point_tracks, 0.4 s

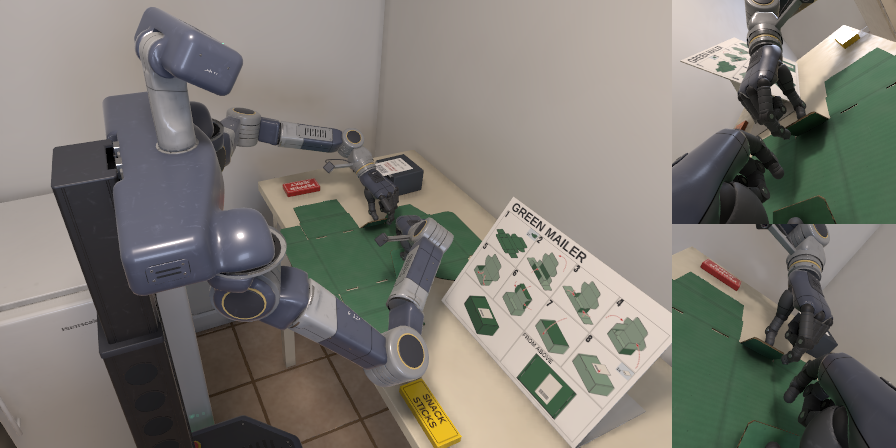R 168 58 1325, -5 58 81, -10 -81 57, 25, tips 16 21 116, 15 78 119, 6 44 71, -10 40 63, -22 39 57. L 128 -10 1416, 18 92 35, -56 -20 80, 25, tips 16 -21 117, 15 -77 118, 6 -44 71, -10 -41 63, -22 -39 57. Base. Camera 881, 2 -81 -59
0: (407.9, 218.2, 1.227)
1: (401.6, 252.8, 1.312)
2: (398.6, 238.2, 1.338)
3: (0.016, 0.021, 0.116)
4: (0.015, 0.078, 0.119)
5: (0.006, 0.044, 0.071)
6: (-0.010, 0.040, 0.063)
7: (-0.022, 0.039, 0.057)
10: (374.6, 178.1, 1.374)
11: (376.1, 217.8, 1.434)
12: (386.3, 221.0, 1.398)
13: (0.016, -0.021, 0.117)
14: (0.015, -0.077, 0.118)
15: (0.006, -0.044, 0.071)
16: (-0.010, -0.041, 0.063)
17: (-0.022, -0.039, 0.057)
base: (0.000, 0.000, 0.000)

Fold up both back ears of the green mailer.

0: (405.8, 234.2, 1.235)
1: (397.8, 258.6, 1.338)
2: (395.5, 240.1, 1.355)
3: (0.016, 0.014, 0.117)
4: (0.016, 0.079, 0.119)
5: (0.006, 0.044, 0.069)
6: (-0.010, 0.041, 0.062)
7: (-0.021, 0.040, 0.056)
10: (368.6, 187.5, 1.404)
11: (376.7, 228.8, 1.441)
12: (386.7, 228.3, 1.400)
13: (0.017, -0.016, 0.118)
14: (0.016, -0.078, 0.118)
15: (0.006, -0.044, 0.069)
16: (-0.010, -0.042, 0.061)
17: (-0.021, -0.040, 0.055)
base: (0.001, 0.000, 0.000)
